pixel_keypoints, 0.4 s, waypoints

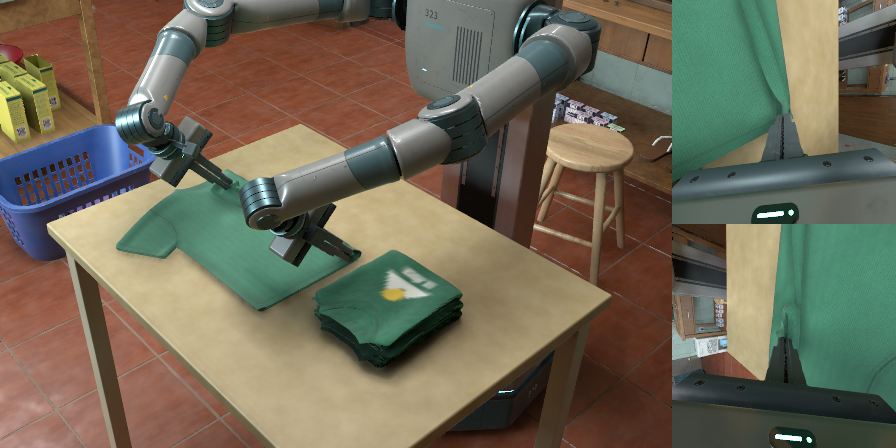R -235 -89 1678, 48 37 79, -57 82 -4, 2. L 13 52 1527, 52 33 79, 54 -84 0, 2. Base. Camera 936, 1 -82 -57

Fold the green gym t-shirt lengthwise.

R374348501405396500400405499 L472509500508534500504545500
